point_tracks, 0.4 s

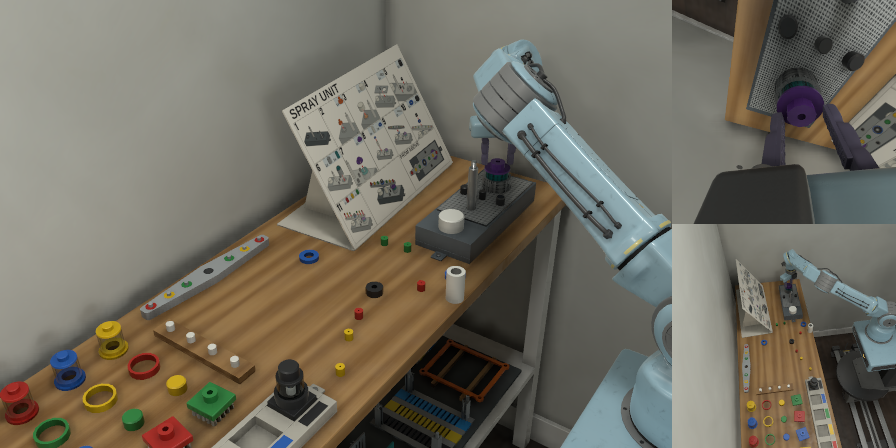R 347 -134 1492, 4 85 53, -100 1 6, 39. Base. Camera 807, -4 -85 -53
0: (511.3, 101.3, 1.428)
1: (521.2, 156.5, 1.490)
2: (491.5, 157.0, 1.493)
base: (0.000, 0.000, 0.000)

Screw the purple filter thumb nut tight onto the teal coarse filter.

0: (505.5, 98.5, 1.442)
1: (508.5, 148.3, 1.524)
2: (494.3, 159.2, 1.486)
